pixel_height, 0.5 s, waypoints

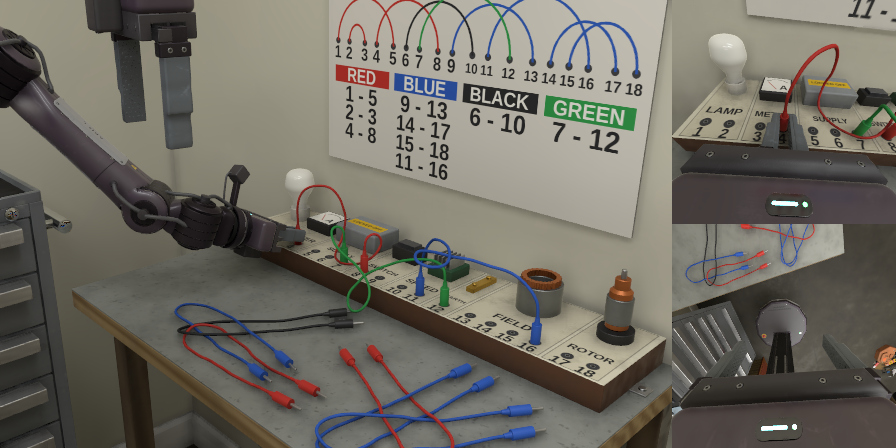R -158 133 631, 0 100 0, 52 0 -85, 110. L -71 451 1193, 68 33 65, 69 0 -72, 12. Base. Camera 512, 0 34 94, 100 0 0

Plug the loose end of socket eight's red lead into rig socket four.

R157119379500500500500 L293234059501500500515 B500500500
